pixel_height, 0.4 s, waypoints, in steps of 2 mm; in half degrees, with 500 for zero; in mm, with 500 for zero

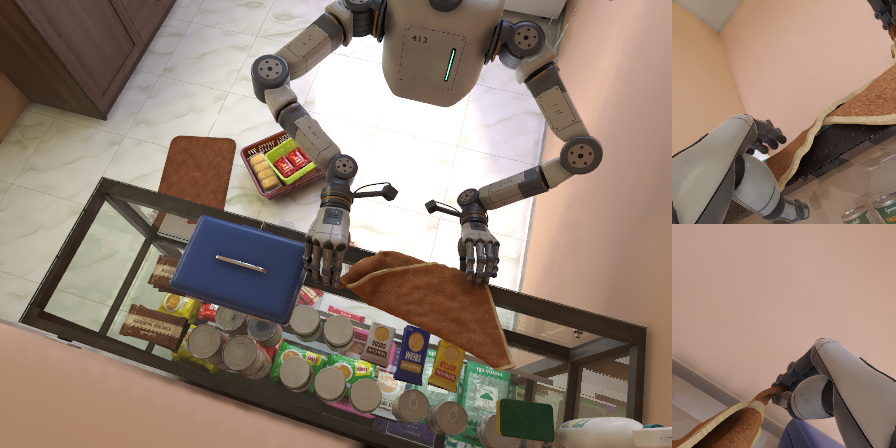R -29 855 259, -12 58 -81, -10 -82 -57, 0, tips 15 42 125, 21 52 126, 5 45 124, -13 47 121, -28 49 109. L 259 990 303, -17 23 -96, 1 97 24, 77, tips 15 0 125, 21 -93 126, 4 -93 126, -12 -93 122, -27 -95 107. Camera 1949, -2 91 40, 100 3 0

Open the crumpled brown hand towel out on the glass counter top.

R331280547500500500501t506541476i497474487m500491494r500500500l500500500 L467277482500500500490t500496500i500506500m500507500r500508500l500508502
